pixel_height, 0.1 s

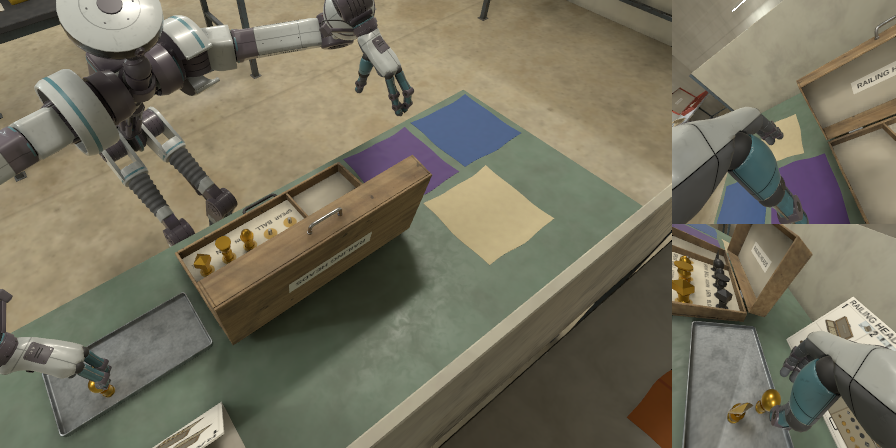R -572 935 327, 0 100 0, 99 0 -13, 53, tips 22 21 153, 30 94 155, 6 95 154. L 90 748 997, 0 100 0, -74 0 67, 119, tips 22 14 152, 30 -130 154, 6 -130 154. Base. Camera 1056, -3 79 61, 100 4 0

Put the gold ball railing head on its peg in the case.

R087374114499500500499t500500500 L379097308 B500500500
